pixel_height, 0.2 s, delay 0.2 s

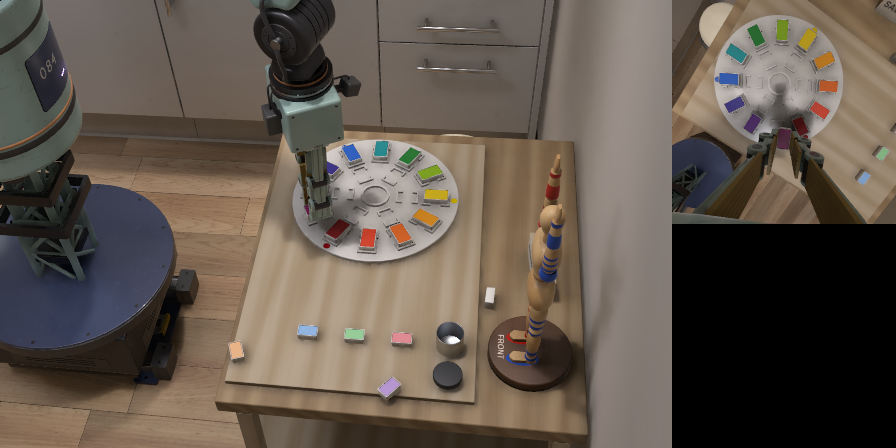R -99 1053 983, 0 100 -2, 31 -2 -95, 23. Camera 1129, -5 75 66, 100 6 0

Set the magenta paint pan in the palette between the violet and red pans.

R316197061502492500494
